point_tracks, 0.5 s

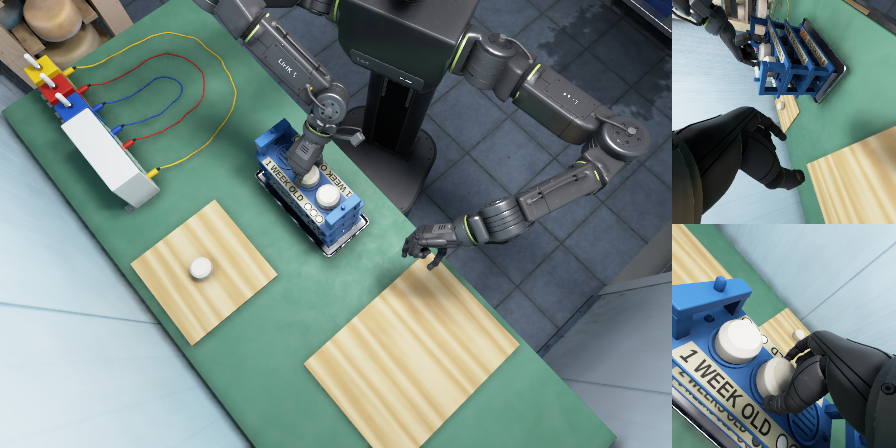R -64 -114 1005, -1 27 96, -66 72 -21, 34, tips 12 8 104, 13 71 105, 5 38 54, -8 35 48, -18 35 44. L 175 75 932, -29 76 58, 89 44 -12, 30, tips 13 -10 104, 13 -68 106, 5 -37 62, -8 -34 56, -18 -32 50. Base. Camera 1123, 1 -27 -96
0: (304.1, 151.3, 0.890)
1: (315.1, 165.3, 1.011)
2: (299.4, 181.7, 1.000)
3: (0.012, 0.008, 0.104)
4: (0.013, 0.071, 0.105)
5: (0.005, 0.038, 0.054)
6: (-0.008, 0.035, 0.048)
7: (-0.018, 0.035, 0.044)
10: (441.3, 214.9, 0.863)
11: (427.7, 263.6, 0.929)
12: (406.1, 253.1, 0.935)
13: (0.013, -0.010, 0.104)
14: (0.013, -0.068, 0.106)
15: (0.005, -0.037, 0.062)
16: (-0.008, -0.034, 0.056)
17: (-0.018, -0.032, 0.050)
base: (0.000, 0.000, 0.000)

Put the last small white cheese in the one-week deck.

0: (286.1, 158.7, 0.848)
1: (296.8, 168.8, 0.972)
2: (279.2, 191.5, 0.956)
3: (0.012, -0.002, 0.104)
4: (0.013, 0.081, 0.105)
5: (0.005, 0.037, 0.058)
6: (-0.008, 0.033, 0.051)
7: (-0.017, 0.033, 0.046)
10: (441.4, 214.7, 0.863)
11: (427.8, 263.4, 0.929)
12: (406.2, 252.9, 0.935)
14: (0.013, -0.069, 0.106)
17: (-0.018, -0.033, 0.050)
